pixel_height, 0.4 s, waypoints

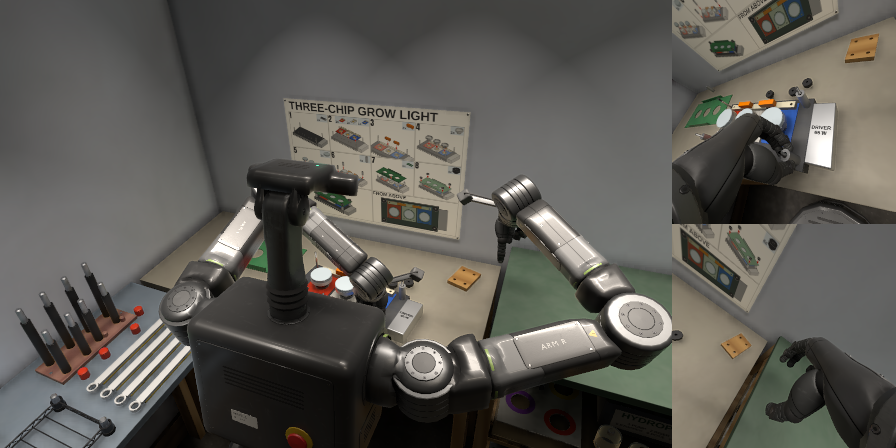R 348 663 882, 0 100 0, 42 0 91, 66, tips 15 6 124, 24 87 126, 6 87 126, -10 40 66, -21 39 60. L 51 824 844, 9 99 -5, 10 -6 -99, 10, tips 15 -34 125, 24 -59 125, 6 -59 125, -10 -43 56, -22 -42 51. Base. Camera 896, -4 54 84, 100 7 0

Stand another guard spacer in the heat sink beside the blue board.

R503246233500500500501t500500500i500500500m500500500r500500500l500500500 L379314072500500500502t500501500i500498500m500499500r500501501l500500500 B500500500
